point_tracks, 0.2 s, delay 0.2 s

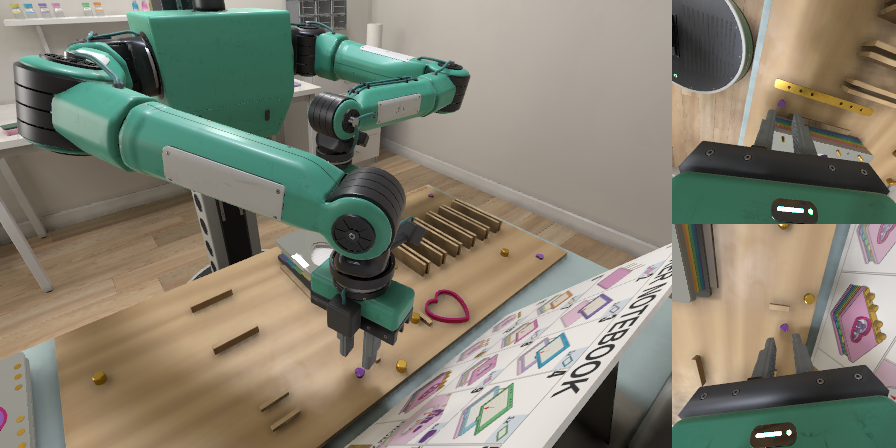R 28 163 458, 0 84 54, 82 31 -48, 23. L -2 -11 726, 0 84 54, 69 39 -61, 23. Base. Camera 449, 0 -84 -55
0: (360.3, 279.7, 0.393)
1: (343.1, 342.1, 0.469)
2: (371.5, 358.3, 0.448)
10: (334.0, 162.8, 0.661)
11: (341.7, 221.8, 0.713)
12: (327.0, 213.8, 0.739)
base: (0.000, 0.000, 0.000)

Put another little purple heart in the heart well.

0: (360.2, 279.2, 0.393)
1: (343.0, 341.7, 0.469)
2: (371.4, 357.9, 0.448)
10: (334.0, 165.2, 0.666)
11: (341.7, 223.5, 0.718)
12: (326.9, 215.6, 0.744)
